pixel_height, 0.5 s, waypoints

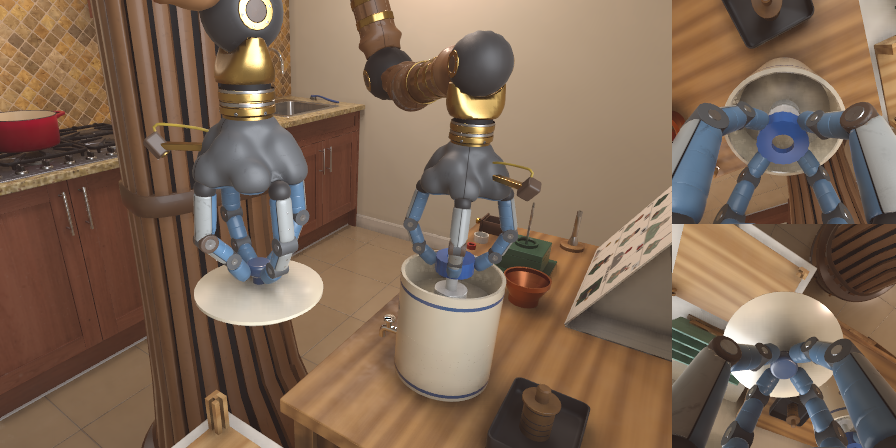R -94 269 505, 0 100 0, 77 0 64, 24, tips 0 -20 178, 21 1 178, 0 23 179, -23 2 179. L 188 324 636, 0 100 0, -27 0 -96, 52, tips 0 34 178, 36 0 178, 0 -37 178, -35 0 178. Base. Camera 545, 0 39 92, 100 -1 0

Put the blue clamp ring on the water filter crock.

R256260277500500500486t503521486i476501486m497465476r532502479 L452271194500488500486t500477489i467500483m500533484r534500482 B500500500
